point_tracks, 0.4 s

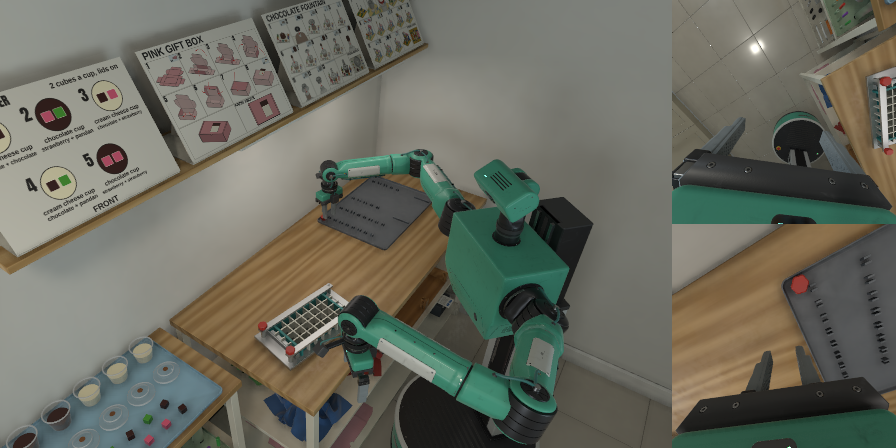R -29 -43 2136, -1 81 58, 77 -36 53, 34. L 45 368 1210, -2 81 59, -25 -57 78, 110. Base. Camera 1329, 2 -81 -59
0: (328.3, 188.9, 2.067)
1: (323.2, 215.2, 2.122)
2: (333.1, 210.7, 2.151)
10: (355.8, 342.5, 1.140)
11: (346.5, 354.7, 1.261)
12: (361.5, 398.6, 1.160)
base: (0.000, 0.000, 0.000)

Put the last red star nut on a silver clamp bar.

0: (324.9, 182.8, 2.135)
1: (321.0, 208.9, 2.187)
2: (328.1, 203.3, 2.224)
10: (355.8, 342.6, 1.140)
11: (346.5, 354.8, 1.261)
12: (361.5, 398.7, 1.160)
